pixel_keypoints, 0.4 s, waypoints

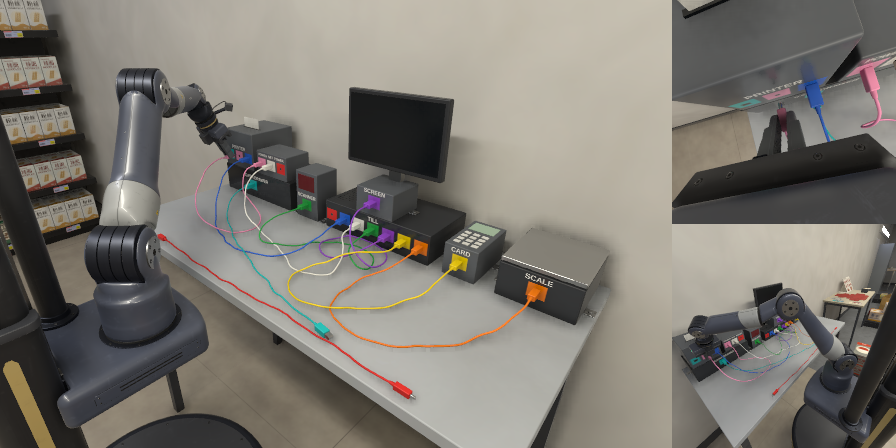R -363 -237 1405, 32 64 70, 74 29 -61, 11. Base. Camera 551, 0 -90 -44

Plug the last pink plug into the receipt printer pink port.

R378354509395395506398397511 B500500500
